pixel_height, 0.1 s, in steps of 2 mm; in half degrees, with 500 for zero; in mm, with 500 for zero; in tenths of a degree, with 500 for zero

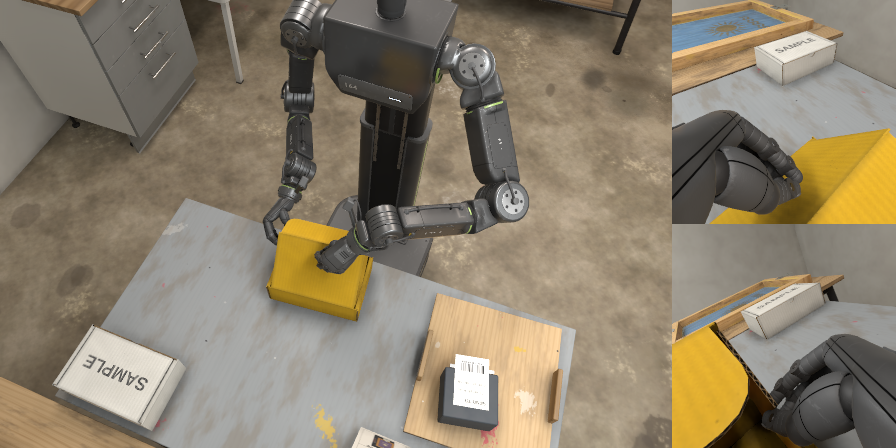R -153 1142 651, 27 47 -84, -95 0 -30, 0, tips 14 31 105, 18 46 105, 3 42 104, -11 39 102, -23 41 92. L -46 1060 574, -38 80 47, 63 -14 76, 0, tips 12 -38 104, 19 -45 106, 4 -43 105, -10 -42 102, -23 -44 92. Base. Camera 2109, -1 85 53, 100 1 0

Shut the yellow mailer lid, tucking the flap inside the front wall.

R281242484500500500499t499506498i499495499m500500500r500500500l500501500 L320251521500501500501t500497499i499503499m500501499r500499500l500500500 B500500500
